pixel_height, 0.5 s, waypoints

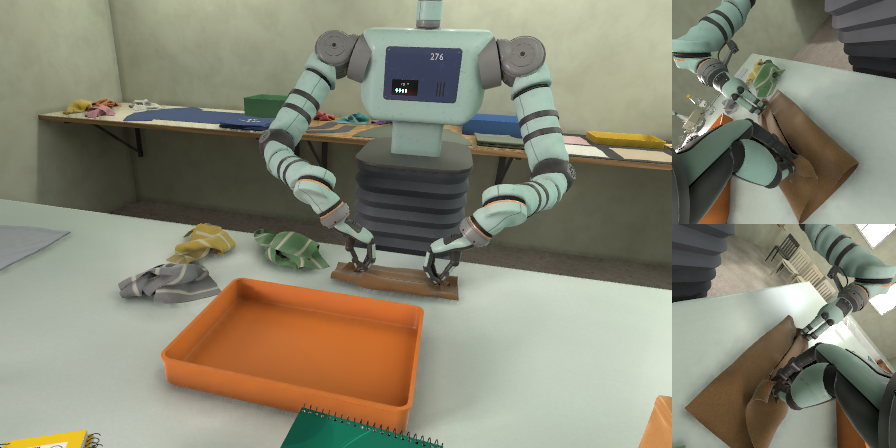R 64 437 860, 1 100 0, 97 -1 -24, 0, tips 14 39 102, 19 47 106, 4 44 104. L 235 439 818, 0 100 0, 97 0 -24, 0, tips 12 -38 102, 17 -47 105, 2 -45 104. Base. Camera 470, 1 37 93, 100 -3 0

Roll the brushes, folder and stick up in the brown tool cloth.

R358265033499501500500t503525485i497480489m500493496 L440276032499501499500t505476486i499520490m501508496 B500500500
